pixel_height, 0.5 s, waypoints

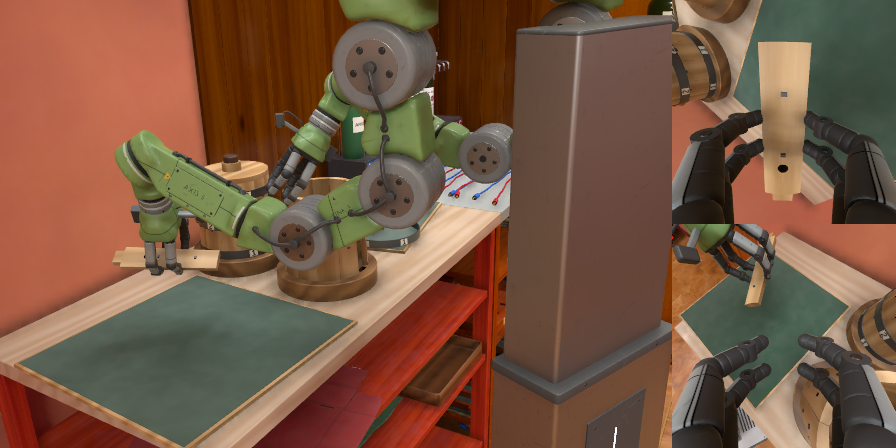R -132 382 1265, -59 80 -16, -17 6 98, 31, tips 18 -24 146, 18 23 147, -18 23 146, -18 -24 147. L -339 472 1164, -5 88 46, -7 46 -89, 39, tips 19 26 146, 18 -28 146, -18 -28 146, -18 28 146. Base. Camera 643, -2 34 94, 100 5 0

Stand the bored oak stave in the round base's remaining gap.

R241208248429540511501t500500500i500500500m500500500r500500500 L190227225529474483485t500474490i500536484m500536484r500464485 B500500500
